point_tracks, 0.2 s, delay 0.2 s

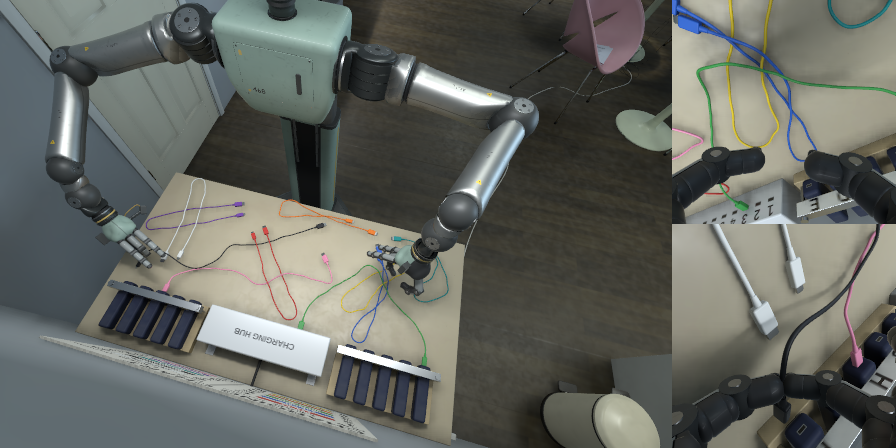R -586 97 956, 45 74 50, 69 7 -72, 0, tips 0 -9 128, 23 79 144, 0 6 131, -23 87 141. L 171 158 861, -24 58 78, 58 73 -36, 25, tips 0 23 129, 23 -103 129, 0 -20 131, -23 -103 129. Base. Camera 966, 5 -46 -89
0: (115.8, 225.7, 0.896)
1: (145.9, 253.7, 0.963)
2: (147.5, 254.6, 0.949)
3: (0.000, -0.009, 0.128)
4: (0.023, 0.079, 0.144)
5: (0.000, 0.006, 0.131)
6: (-0.023, 0.087, 0.141)
10: (415.3, 258.5, 0.768)
11: (401.4, 285.8, 0.853)
12: (390.9, 273.0, 0.869)
13: (0.000, 0.023, 0.129)
14: (0.023, -0.103, 0.129)
15: (0.000, -0.020, 0.131)
16: (-0.023, -0.103, 0.129)
base: (0.000, 0.000, 0.000)

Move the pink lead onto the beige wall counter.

0: (111.6, 224.8, 0.919)
1: (143.2, 251.8, 0.982)
2: (144.2, 252.5, 0.966)
3: (0.000, -0.007, 0.127)
4: (0.023, 0.085, 0.142)
5: (0.000, 0.002, 0.129)
6: (-0.023, 0.088, 0.140)
10: (415.3, 258.7, 0.768)
11: (401.4, 286.0, 0.853)
12: (390.9, 273.1, 0.869)
13: (0.000, 0.022, 0.129)
16: (-0.023, -0.103, 0.128)
